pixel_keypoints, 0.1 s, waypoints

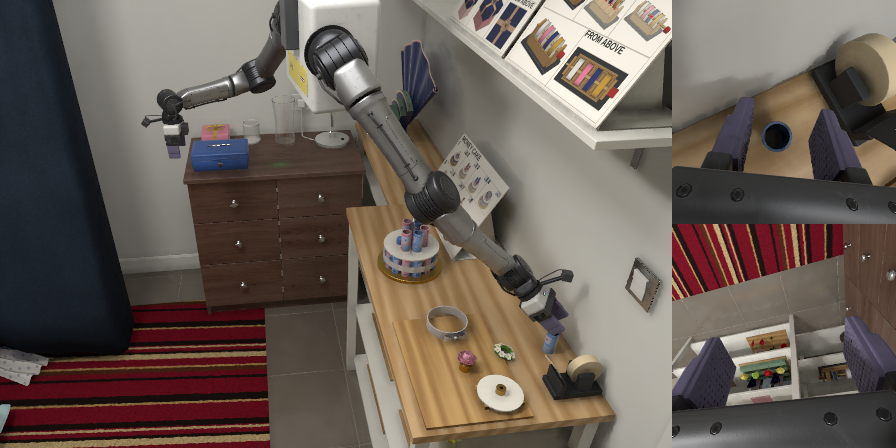R -566 -269 1989, -1 84 54, -6 -54 84, 94. L 574 252 1443, 68 73 6, -46 48 -75, 50. Base. Camera 1098, 0 -84 -54

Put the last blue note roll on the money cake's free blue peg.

R337339500 L689598504716662502721635506 B500501500
